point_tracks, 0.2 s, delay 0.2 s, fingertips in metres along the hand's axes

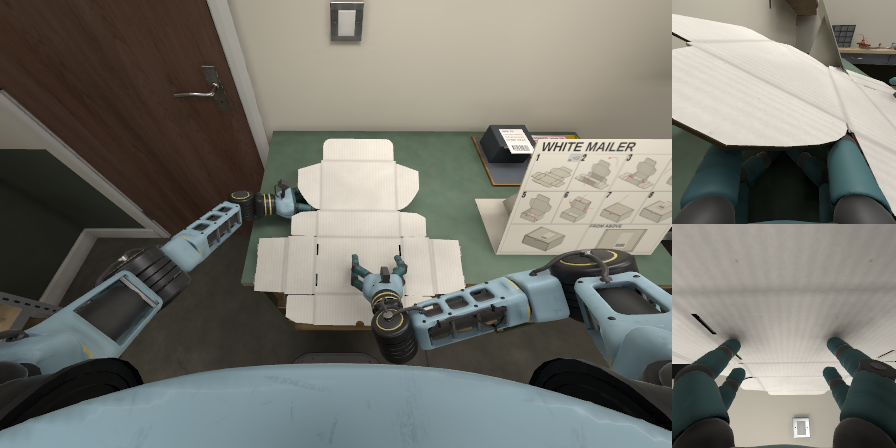R 100 103 622, 1 -37 93, -100 -2 0, 90, tips 18 -53 131, 19 53 131, -19 53 131, -19 -53 131. L -44 -67 734, 95 -8 30, 23 83 -51, 6, tips 19 11 131, 19 -11 131, -19 -11 131, -19 11 131. Base. Head 0 58. Camera 1470, 0 -53 -85
0: (383.2, 294.9, 0.510)
1: (396.8, 264.6, 0.622)
2: (353.1, 263.8, 0.622)
3 thumb: (0.018, -0.053, 0.131)
4 index: (0.019, 0.053, 0.131)
5 middle: (-0.019, 0.053, 0.131)
6 ring: (-0.019, -0.053, 0.131)
10: (279.0, 202.8, 0.698)
11: (321.1, 203.8, 0.727)
12: (319.3, 197.0, 0.740)
13 thumb: (0.019, 0.011, 0.131)
14 index: (0.019, -0.011, 0.131)
15 middle: (-0.019, -0.011, 0.131)
16 ring: (-0.019, 0.011, 0.131)
base: (0.000, 0.000, 0.000)
head: (0.001, 1.013)

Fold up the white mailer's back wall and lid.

0: (382.5, 297.9, 0.518)
1: (396.1, 267.7, 0.629)
2: (352.8, 267.0, 0.630)
3 thumb: (0.019, -0.053, 0.131)
10: (279.1, 202.5, 0.698)
11: (321.2, 203.4, 0.727)
12: (319.5, 196.9, 0.740)
13 thumb: (0.019, 0.010, 0.132)
14 index: (0.019, -0.011, 0.132)
head: (0.002, 1.013)
